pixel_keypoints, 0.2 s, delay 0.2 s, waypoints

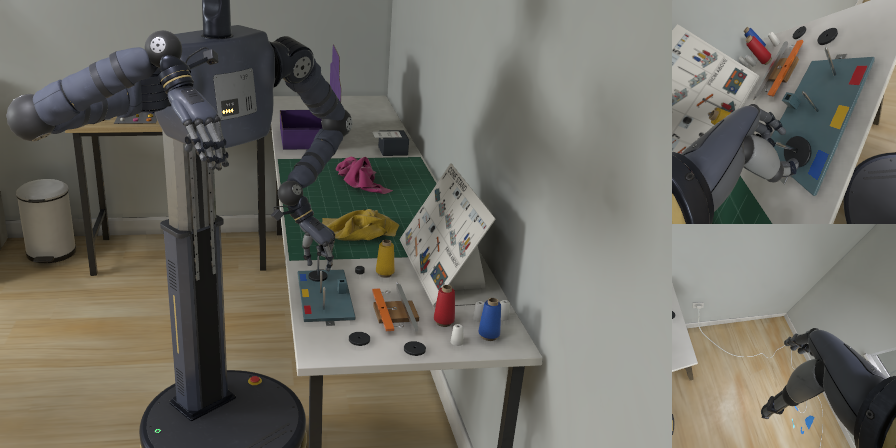R -264 -141 1572, -2 91 42, 69 32 -65, 96, tips 15 -12 123, 21 106 124, 4 106 125, -13 107 122, -28 104 102. L -51 117 2268, -2 91 42, -87 -22 43, 28, tips 15 -19 124, 15 -79 125, 6 -44 69, -10 -41 59, -21 -40 54. Base. Camera 1903, 2 -91 -42

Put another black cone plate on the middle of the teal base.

R366308500 L493481476483534478502542475t500511500i500493500m500500506r500500505l500501504 B500500500
